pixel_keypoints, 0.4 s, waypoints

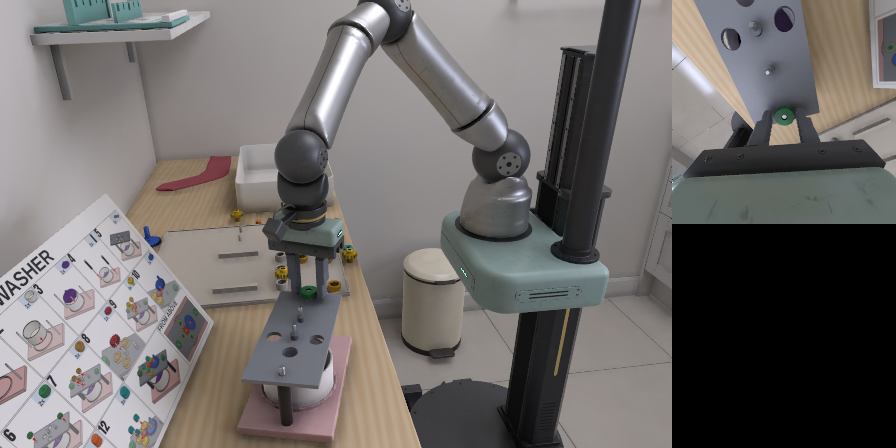R -44 104 844, 3 91 42, -94 -12 32, 34. Base. Camera 1372, -3 -91 -42

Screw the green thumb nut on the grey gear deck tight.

R468494500487586524457600476 B500500500
